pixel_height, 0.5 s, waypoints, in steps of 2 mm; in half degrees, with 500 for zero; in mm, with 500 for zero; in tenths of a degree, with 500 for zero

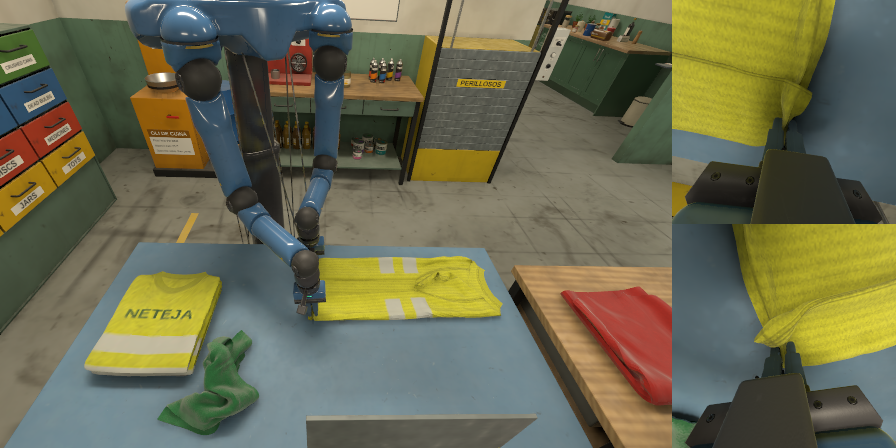R -35 873 592, 9 100 0, 100 -9 4, 9. L -45 874 794, 9 100 1, -100 9 -3, 7. Base. Camera 1690, 3 65 76, 100 -5 0

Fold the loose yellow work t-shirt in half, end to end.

R312306419498500500499 L313260418497499500497 B500500500
